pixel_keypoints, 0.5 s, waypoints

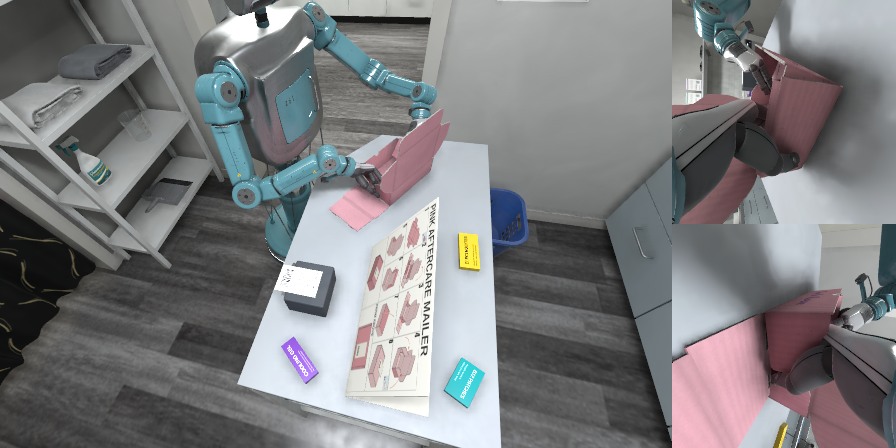R 147 -109 1074, 58 79 20, 63 -59 51, 0, tips 15 37 124, 20 50 125, 3 47 123. L 302 -233 1125, 44 81 38, 74 -57 35, 39, tips 16 -31 123, 21 -89 126, 4 -82 125. Base. Camera 833, -8 -59 -81

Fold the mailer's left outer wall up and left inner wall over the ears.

R521413510538458506543451511t506535482i498476486m502493495 L571359494586401495578410499t499498499i500499500m500500501 B500500500
